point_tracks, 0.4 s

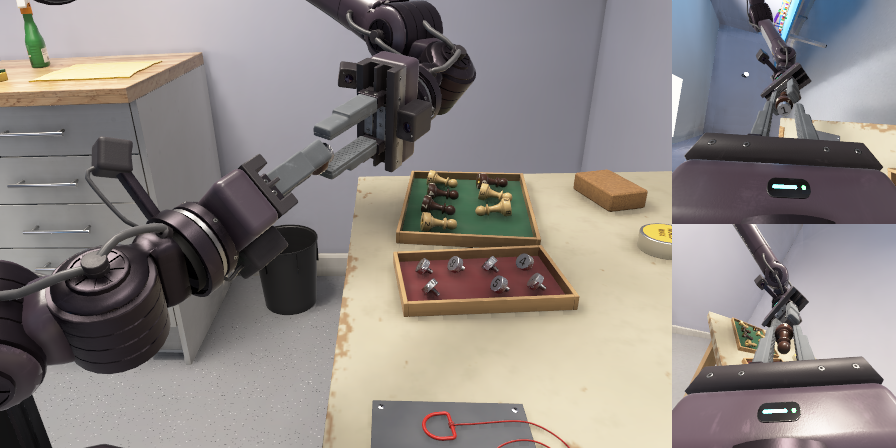R -28 -54 486, 58 -53 62, 52 -35 -78, 26. L -5 -71 509, -61 49 -62, 3 80 59, 31. Camera 350, -5 -90 -43
0: (207.5, 235.2, 0.411)
1: (292.9, 174.1, 0.504)
2: (316.9, 152.1, 0.468)
10: (398.0, 103.4, 0.583)
11: (330.5, 170.7, 0.524)
12: (328.5, 122.9, 0.493)

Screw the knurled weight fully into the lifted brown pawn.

0: (207.7, 233.7, 0.411)
1: (300.5, 169.5, 0.494)
2: (309.0, 157.3, 0.479)
10: (398.2, 104.0, 0.584)
11: (328.1, 163.1, 0.520)
12: (331.2, 132.3, 0.497)
